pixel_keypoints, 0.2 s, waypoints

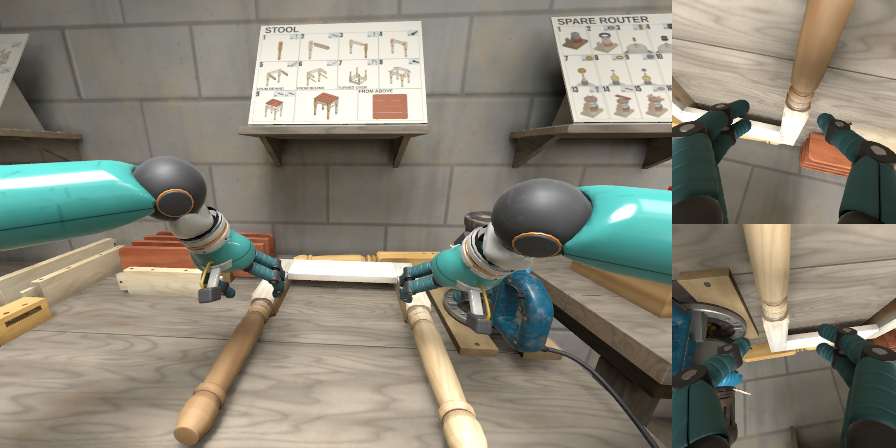R 169 120 426, -7 53 84, -99 -11 -2, 72, tips 0 -45 145, 12 44 147, -12 44 147. L -152 118 450, 15 67 73, -99 14 7, 72, tips 0 45 145, 12 -44 146, -12 -44 146. Base. Head 1 16. Camera 1044, 0 -96 -28

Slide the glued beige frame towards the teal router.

R622566524627620489570616508t500500501i500500500m500500500 L383548507385603512435604508t500500500i500500499m500500500 B500500500
